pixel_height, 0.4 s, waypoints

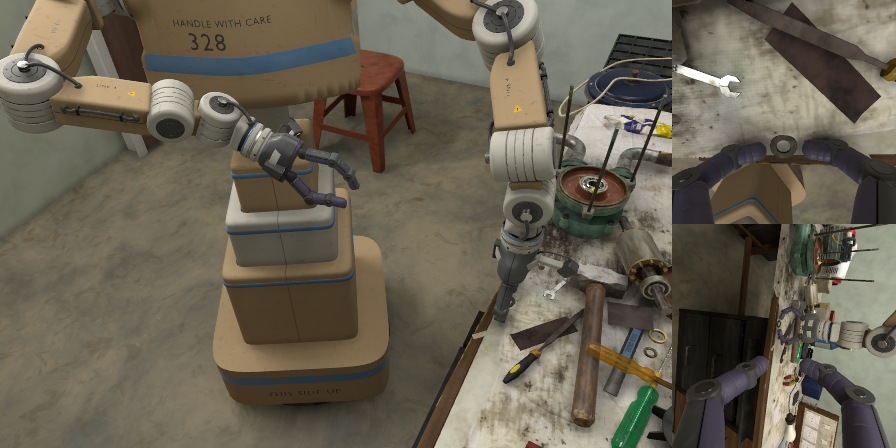R -31 561 679, 83 48 -27, 45 -88 -16, 31, tips 0 -24 146, 0 24 146. L 231 739 575, 0 100 1, -48 1 -88, 32, tips 0 25 130, 0 -24 130. Camera 738, -6 68 73, 100 8 0

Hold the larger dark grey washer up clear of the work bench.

R344191176500500500501t500500500i500500501 L506301000500500500479t500492497i500513495
